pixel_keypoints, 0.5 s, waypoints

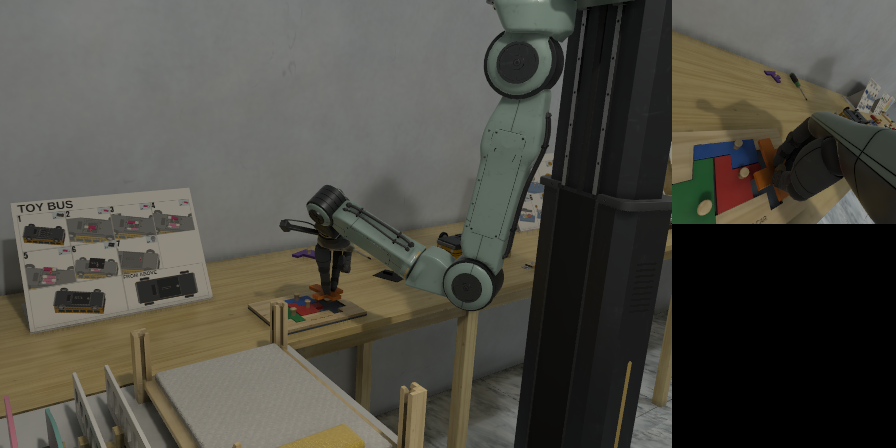R -19 150 1421, -4 96 26, 22 -25 94, 4, tips 20 43 148, 31 67 150, 8 65 149, -13 52 67. Base. Camera 576, 2 -97 -25

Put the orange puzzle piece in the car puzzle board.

R496534500493605502495602497t501509497i499494498m500496498r500500500 B500500500
